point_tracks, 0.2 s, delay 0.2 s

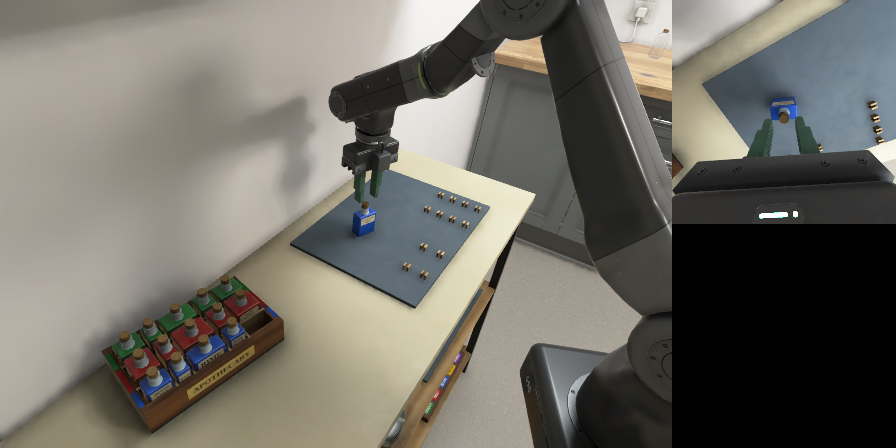R 66 -66 952, -4 79 61, 83 -32 47, 30. Base. Camera 638, 4 -79 -61
0: (370.7, 142.1, 0.879)
1: (356.4, 195.8, 0.940)
2: (374.9, 189.2, 0.964)
base: (0.000, 0.000, 0.000)

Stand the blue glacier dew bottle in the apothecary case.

0: (369.5, 154.1, 0.896)
1: (355.6, 206.1, 0.957)
2: (373.8, 199.4, 0.980)
